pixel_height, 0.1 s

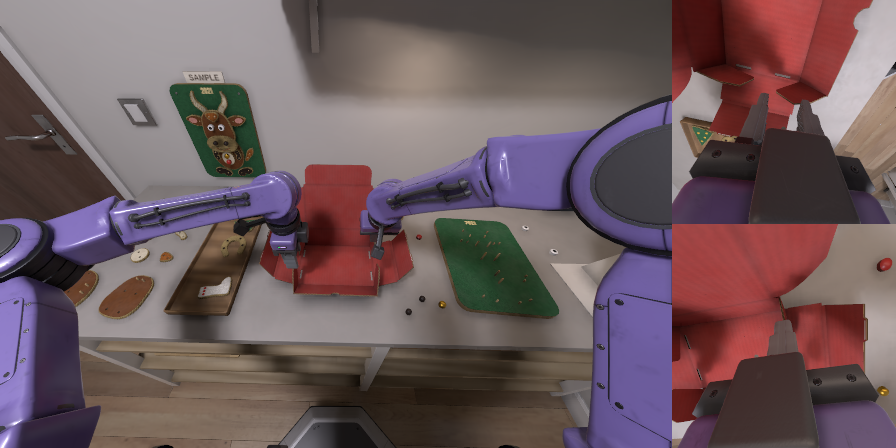R 109 480 433, 0 93 38, 100 0 -1, 0. L -107 455 345, 1 100 9, -1 9 -100, 40. Base. Head 0 45. Camera 563, 0 71 71, 100 0 0

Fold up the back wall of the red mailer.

R372243067500500500500 L293254106500500500500 B500500500
